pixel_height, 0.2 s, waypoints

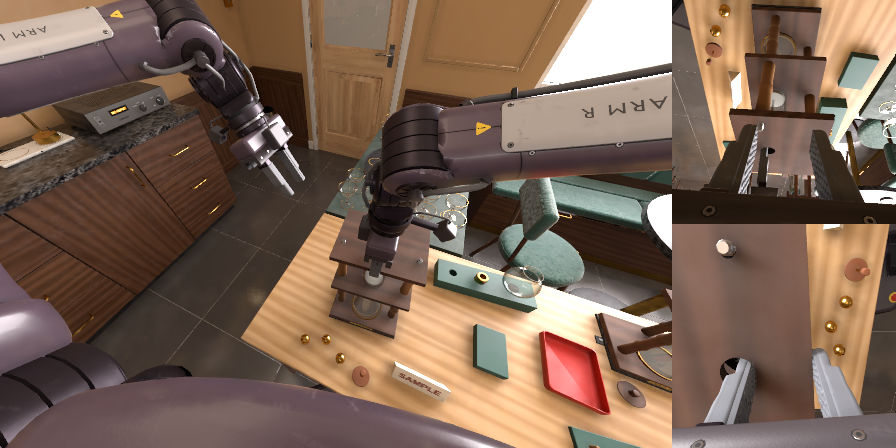R 86 405 246, 0 100 0, -32 0 -95, 41. L -90 297 369, 47 87 -18, 36 0 93, 40. Base. Head 11 49. Camera 745, 0 76 65, 100 0 0

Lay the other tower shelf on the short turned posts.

R376261339500500500511 L292182448 B500500500
